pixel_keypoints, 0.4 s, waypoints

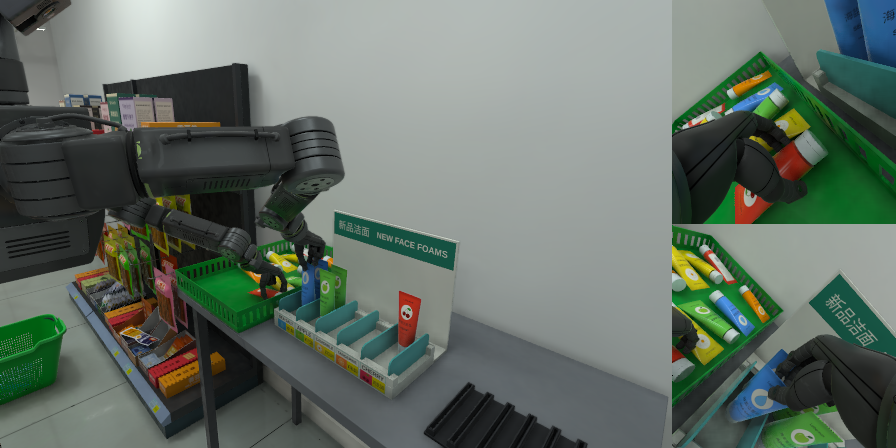R -72 108 952, 2 95 32, 64 -26 73, 2, tips 15 31 105, 20 47 105, 4 44 105, -8 36 47, -18 35 43. L -182 209 1081, 8 98 19, -70 19 -69, 44, tips 13 -11 105, 20 -68 106, 6 -67 106, -8 -34 55, -18 -33 50. Base. Camera 535, 1 -96 -28

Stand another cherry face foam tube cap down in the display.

R468496499466565496474559501t500498500i500502500m498501500r500499500l501499501 L433547501430609504445601497t500498500i500510500m500505500r500500500l500500500 B500499501
